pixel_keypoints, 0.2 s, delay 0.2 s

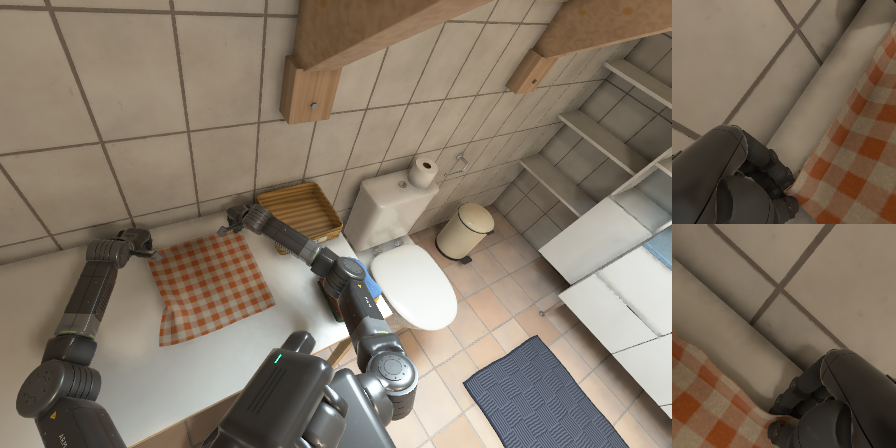R -350 17 1151, -28 54 80, -55 -77 33, 0, tips 15 41 124, 21 54 126, 4 48 125, -13 47 122, -27 49 110. L -588 89 1024, -26 52 81, 0 84 -54, 0, tips 14 -43 124, 21 -56 126, 4 -52 125, -13 -48 122, -27 -50 109. Base. Camera 994, 23 -60 -76

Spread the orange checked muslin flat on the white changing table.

R400476500400509500398502500t501513495i500491497m500497499r500501500l500500500 L301512500309548498312535503t502496499i499505498m500500499r500500500l500500500 B500500500
